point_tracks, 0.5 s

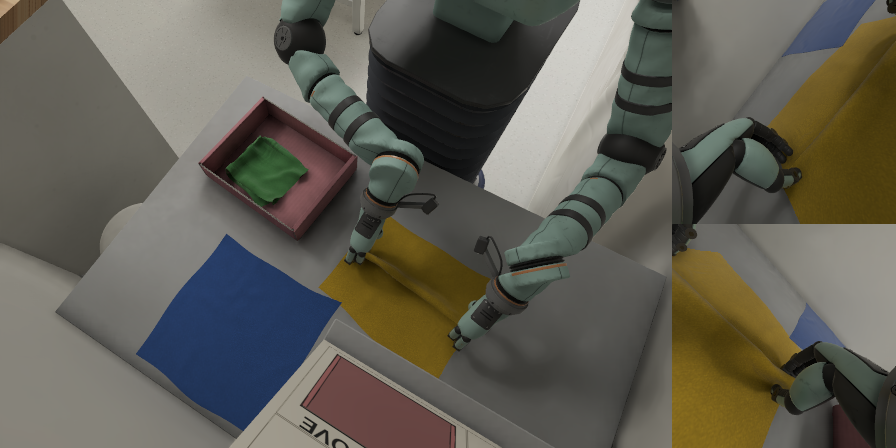R 56 52 823, 3 36 93, -60 75 -27, 6, tips 14 34 101, 17 50 103, 4 54 103. L 227 185 764, 3 36 93, 64 -72 26, 17, tips 13 -25 104, 18 -55 105, 3 -55 105. Base. Camera 1598, -3 -36 -93
0: (366.1, 228.3, 0.712)
1: (367.7, 244.9, 0.827)
2: (359.9, 255.3, 0.820)
3: (0.014, 0.034, 0.101)
4: (0.017, 0.050, 0.103)
5: (0.004, 0.054, 0.103)
10: (480.3, 315.3, 0.652)
11: (466.9, 318.0, 0.769)
12: (455.2, 334.4, 0.759)
13: (0.013, -0.025, 0.104)
14: (0.018, -0.055, 0.105)
15: (0.003, -0.055, 0.105)
base: (0.000, 0.000, 0.000)

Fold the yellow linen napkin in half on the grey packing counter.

0: (366.1, 228.6, 0.713)
1: (366.9, 246.2, 0.827)
2: (360.9, 254.2, 0.822)
3: (0.015, 0.043, 0.098)
4: (0.017, 0.042, 0.101)
5: (0.004, 0.048, 0.103)
10: (480.2, 315.5, 0.655)
11: (464.2, 321.8, 0.770)
12: (457.9, 330.5, 0.764)
13: (0.014, -0.041, 0.099)
14: (0.017, -0.045, 0.102)
15: (0.003, -0.049, 0.103)
